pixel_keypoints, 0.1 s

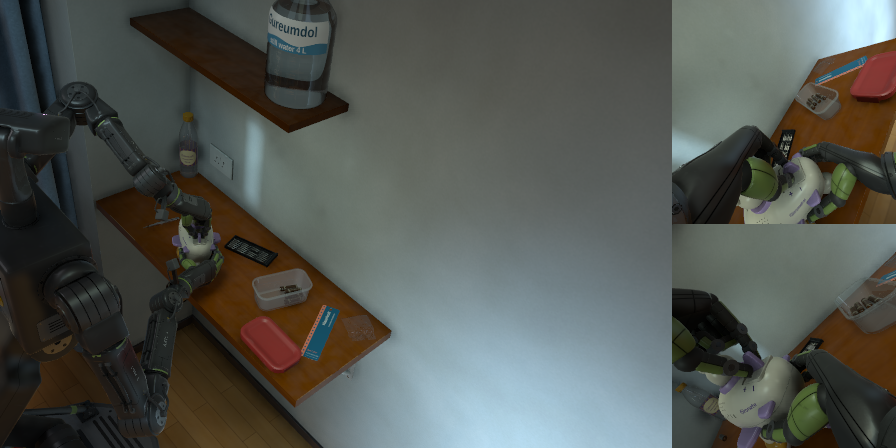R -388 76 1728, -31 -54 78, 94 -6 33, 73, tips 16 3 125, 21 92 126, 5 90 125, -12 85 121, -28 104 102. L -373 29 1667, -10 71 70, -96 12 -25, 0, tips 14 -38 124, 16 -57 126, 7 -45 63, -10 -43 56, -22 -42 51. Base. Camera 1271, 14 -77 -62

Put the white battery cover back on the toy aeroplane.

R368577500349540502376537499t505554487i498463495m501481497r500500500l500501499 L360466500357516499367514501t501508499i499492499m500501501r500500501l501501502 B500500500
